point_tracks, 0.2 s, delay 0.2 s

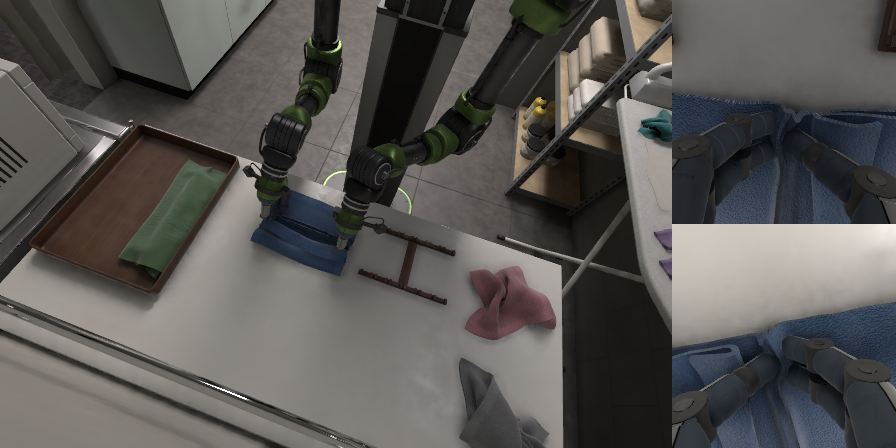R -159 -36 872, -8 47 88, 48 -75 45, 2, tips 0 -12 145, 12 6 147, -12 7 147. L 23 42 849, -9 47 88, -39 80 -47, 3, tips 0 7 145, 12 -12 147, -12 -12 147. Base. Camera 1628, 9 -48 -87
0: (271.2, 183.8, 0.767)
1: (272.9, 212.7, 0.868)
2: (277.6, 206.6, 0.877)
3: (0.000, -0.012, 0.145)
4: (0.012, 0.006, 0.147)
5: (-0.012, 0.007, 0.147)
10: (349.8, 216.7, 0.744)
11: (342.3, 242.8, 0.844)
12: (345.5, 235.7, 0.854)
13: (0.000, 0.007, 0.145)
14: (0.012, -0.012, 0.147)
15: (-0.012, -0.012, 0.147)
base: (0.000, 0.000, 0.000)

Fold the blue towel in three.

0: (270.7, 179.8, 0.753)
1: (272.4, 209.5, 0.853)
2: (276.7, 204.0, 0.863)
3: (0.000, 0.003, 0.139)
4: (0.012, -0.007, 0.141)
5: (-0.012, -0.007, 0.141)
10: (351.1, 213.2, 0.731)
11: (343.4, 240.0, 0.831)
12: (346.3, 233.6, 0.840)
13: (0.000, -0.008, 0.137)
14: (0.012, 0.002, 0.141)
15: (-0.012, 0.003, 0.141)
